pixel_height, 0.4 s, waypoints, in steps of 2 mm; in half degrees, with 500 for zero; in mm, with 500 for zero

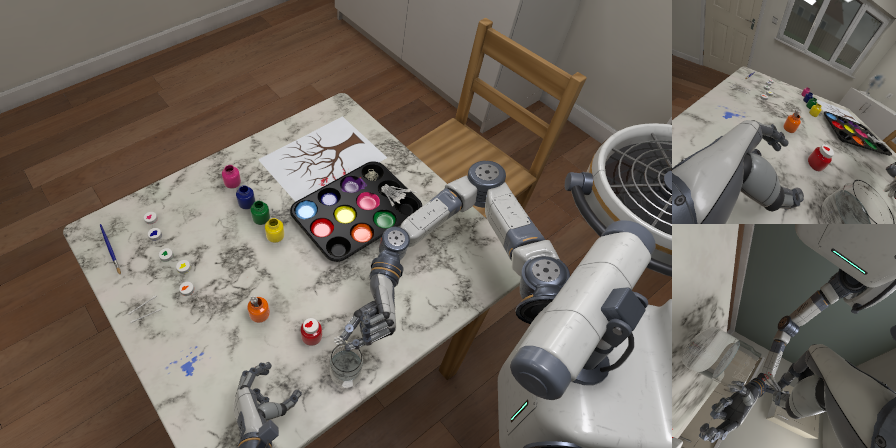R 27 953 418, -81 16 -57, 57 -3 -82, 0, tips 16 36 124, 16 56 127, 7 45 63, -10 43 56, -22 41 51. L -108 1022 361, 53 50 68, 79 1 -62, 64, tips 15 -7 124, 24 -86 125, 7 -87 125, -10 -40 66, -22 -39 59. Camera 1834, 0 81 59, 100 0 0

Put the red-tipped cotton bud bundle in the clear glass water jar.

R348345438502496502500t501505498i501493497m500499503r500500501l501499502 L279382406500500500501t500501500i500500501r500500500l500500500
